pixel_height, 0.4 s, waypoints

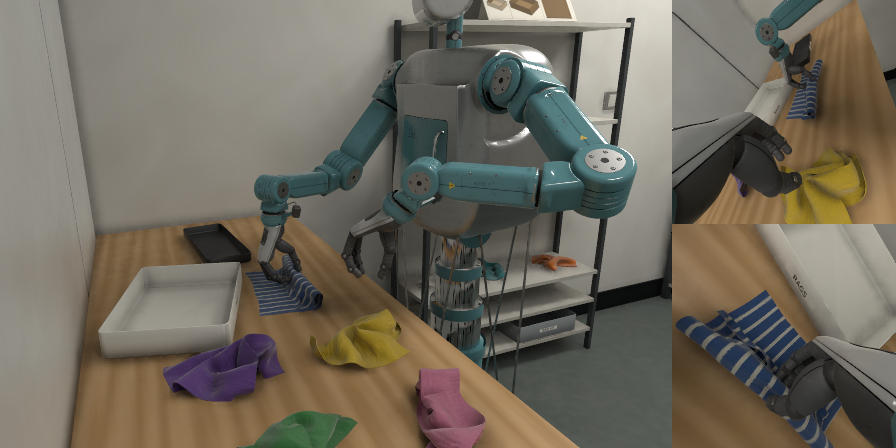R -123 492 1224, 55 81 22, -74 59 -31, 23, tips 15 26 124, 21 63 124, 4 65 124. L 62 380 950, 0 100 0, 90 0 -43, 29, tips 15 -25 124, 21 -69 126, 4 -69 125. Base. Camera 532, -1 29 96, 100 2 0

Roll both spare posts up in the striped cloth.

R288273038496500510512t500494500i500508501m500507501 L370270152500500500499t500500500i500501500m500500500 B500500500
